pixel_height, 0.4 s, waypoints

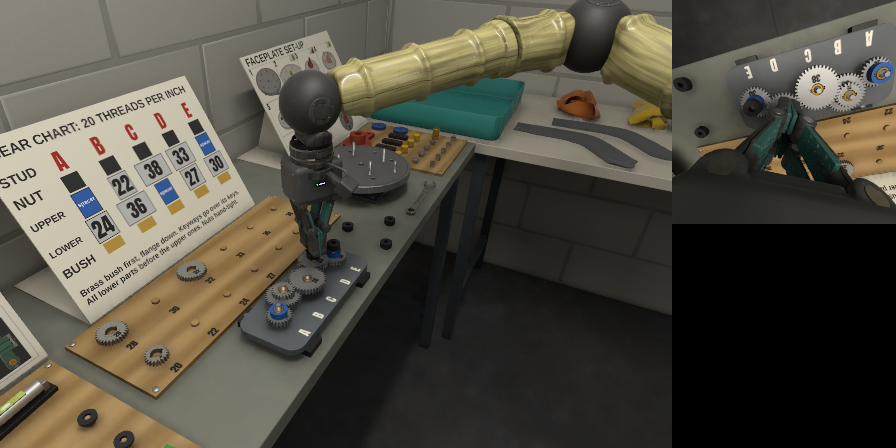R -32 431 631, 0 100 0, -86 0 -52, 0. Camera 509, 1 53 85, 100 -1 0

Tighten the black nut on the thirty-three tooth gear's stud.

R312243070500531500500
